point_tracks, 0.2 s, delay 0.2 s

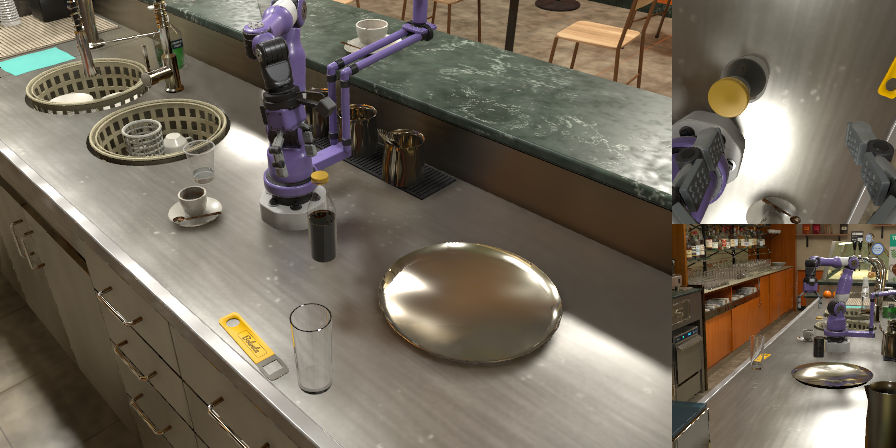R -69 -104 1197, 18 88 44, -51 47 -72, 82. Camera 820, -3 -82 -57
0: (282.6, 101.3, 1.144)
1: (312.0, 154.0, 1.234)
2: (280.9, 177.0, 1.160)

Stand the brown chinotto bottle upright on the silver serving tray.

0: (290.8, 105.3, 1.187)
1: (324.6, 153.0, 1.275)
2: (298.5, 178.0, 1.201)
